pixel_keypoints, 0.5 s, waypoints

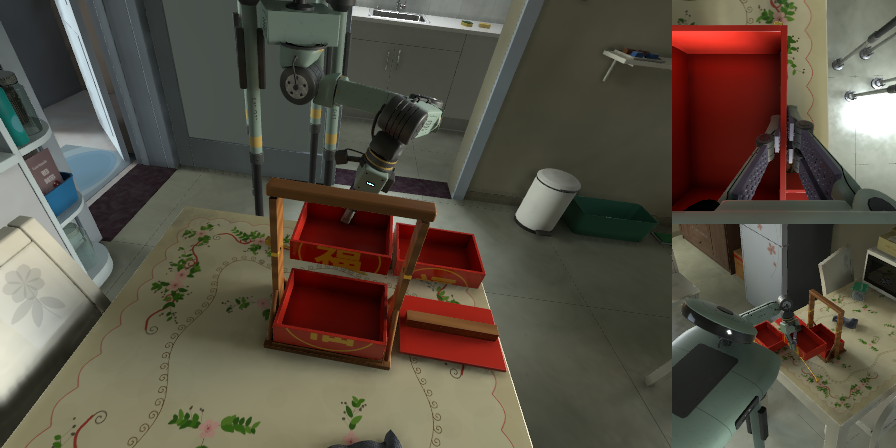R 27 -21 766, -39 69 61, 14 -61 78, 5. Base. Camera 1346, 9 -77 -63

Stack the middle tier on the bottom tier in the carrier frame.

R533460407507529416508520411 B500500500
